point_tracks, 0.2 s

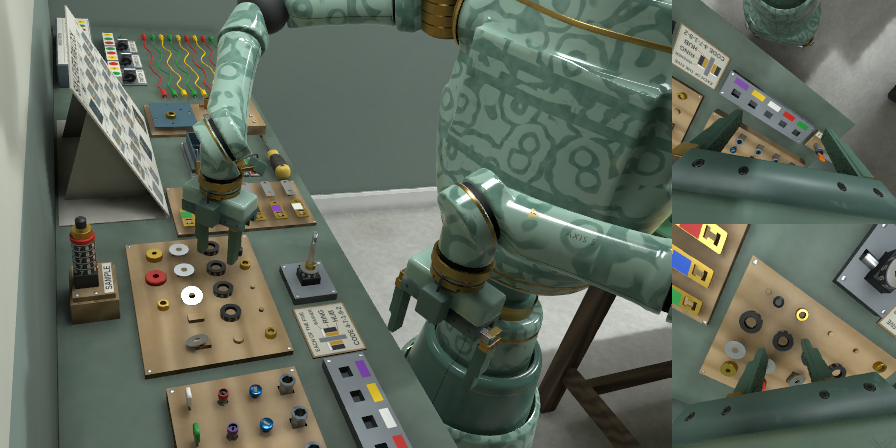R -198 44 1033, -14 81 57, 91 34 -25, 47. L 120 157 772, -15 81 56, 68 50 -53, 110. Base. Camera 688, 15 -81 -56
0: (219.2, 188.8, 0.964)
1: (199.5, 242.4, 1.041)
2: (234.0, 256.3, 1.024)
10: (456.0, 274.8, 0.705)
11: (472.9, 381.2, 0.738)
12: (392.8, 318.2, 0.807)
base: (0.000, 0.000, 0.000)

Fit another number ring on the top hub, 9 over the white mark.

0: (218.9, 191.5, 0.967)
1: (198.5, 244.7, 1.043)
2: (233.0, 258.7, 1.027)
10: (456.3, 274.8, 0.705)
11: (473.1, 381.3, 0.737)
12: (393.0, 318.2, 0.807)
